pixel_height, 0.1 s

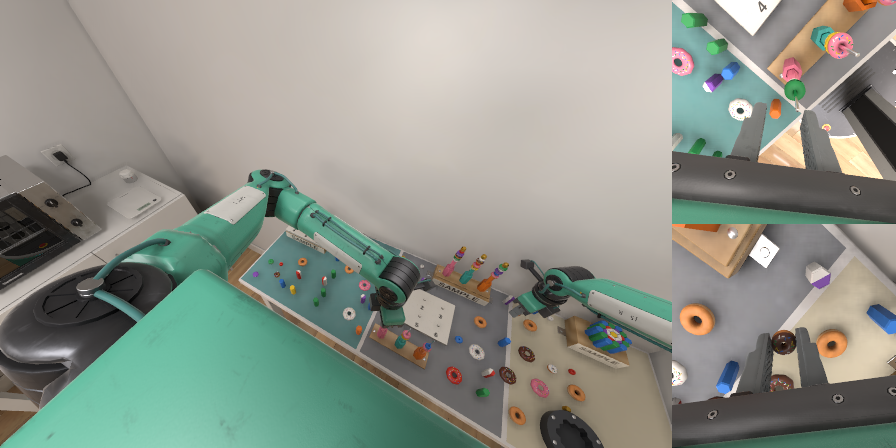R 579 723 268, 0 100 1, 95 0 31, 22. L 127 629 224, 1 100 1, 6 1 -100, 33. Base. Camera 789, 0 75 67, 100 0 0

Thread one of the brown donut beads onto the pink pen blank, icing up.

R520305124500500500491 L363303167500495500500 B500500500
